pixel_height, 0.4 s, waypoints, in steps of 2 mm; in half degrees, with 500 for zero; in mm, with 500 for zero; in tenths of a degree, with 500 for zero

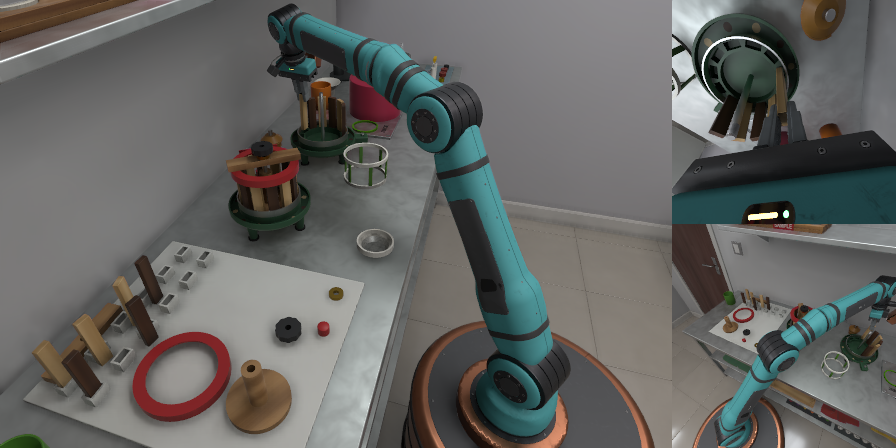R -113 496 1254, 11 97 21, -87 -1 48, 10. Base. Camera 1499, -1 62 78, 100 2 0

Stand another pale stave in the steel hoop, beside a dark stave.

R302098497502501499490 B500500500
